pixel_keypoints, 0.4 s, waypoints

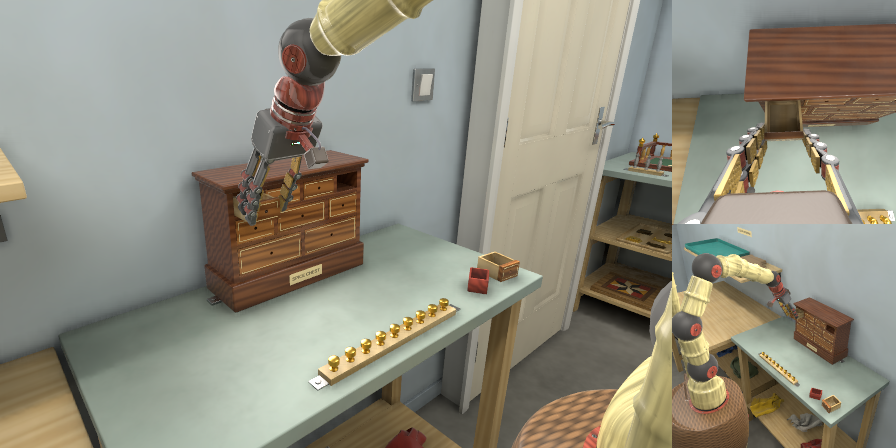R -120 -34 762, -31 69 66, 77 -23 60, 56. Base. Camera 462, 0 -94 -35

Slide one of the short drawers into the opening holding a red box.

R442384511411472515442460505 B500500500
